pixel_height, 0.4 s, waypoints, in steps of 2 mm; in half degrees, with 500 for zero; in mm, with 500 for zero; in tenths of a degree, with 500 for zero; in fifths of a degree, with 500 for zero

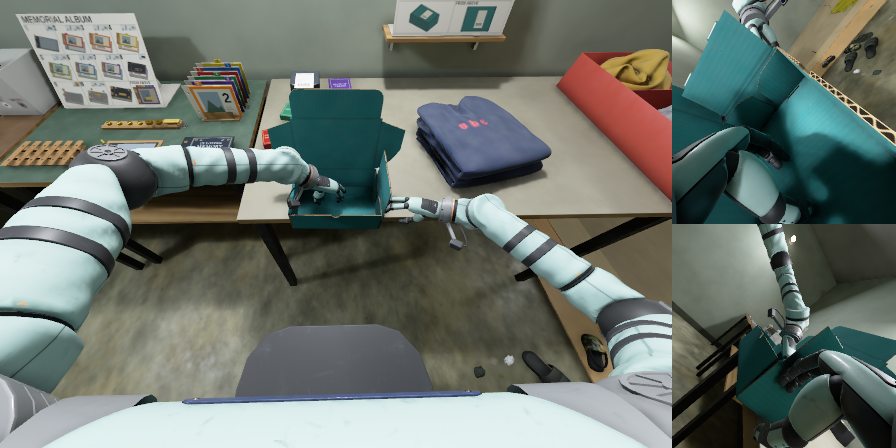R 162 514 342, -53 82 22, -78 -58 25, 48, tips 13 9 104, 18 69 105, 3 70 105. L -21 546 416, -2 99 14, -98 1 -20, 48, tips 13 -9 104, 18 -70 105, 3 -70 105. Base. Head -1 52. Camera 1361, 0 85 52, 100 0 0

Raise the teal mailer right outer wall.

R393215425476527502501t500500500i500502500m500500500 L327202402499501501504t501502500i502495500m500500500 B500500500
